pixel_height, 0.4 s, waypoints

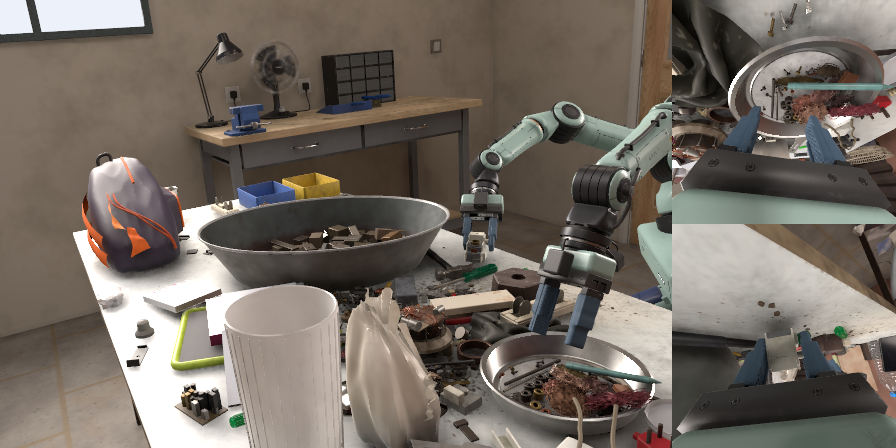R 291 454 1230, -26 65 -71, 94 0 -34, 45. L 290 423 747, -38 87 -32, 38 -17 -91, 63. Camera 494, -2 29 96, 100 8 0

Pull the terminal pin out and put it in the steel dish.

R478250023499500500490 L563282143500500500500
